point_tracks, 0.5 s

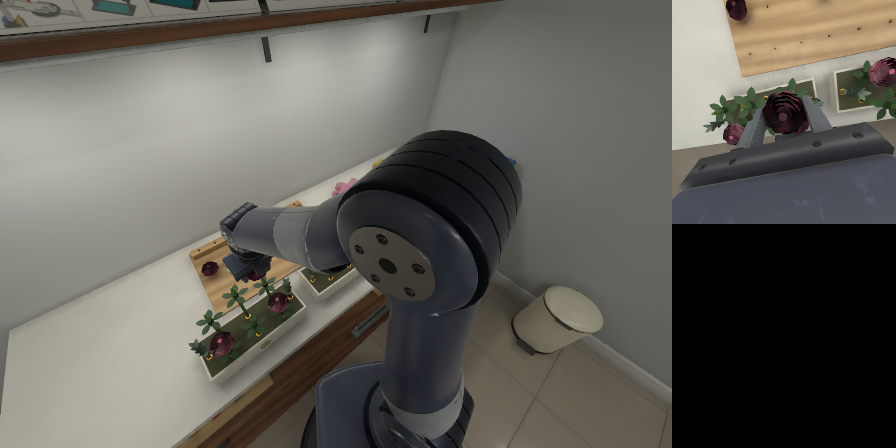R -202 116 617, -21 49 85, 72 -51 47, 53. Base. Camera 774, 0 -69 -72
0: (250.8, 250.1, 0.515)
1: (241.7, 278.0, 0.599)
2: (267.0, 260.6, 0.634)
base: (0.000, 0.000, 0.000)

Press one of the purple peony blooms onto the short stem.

0: (238.0, 291.0, 0.480)
1: (231.1, 316.4, 0.561)
2: (252.6, 295.9, 0.596)
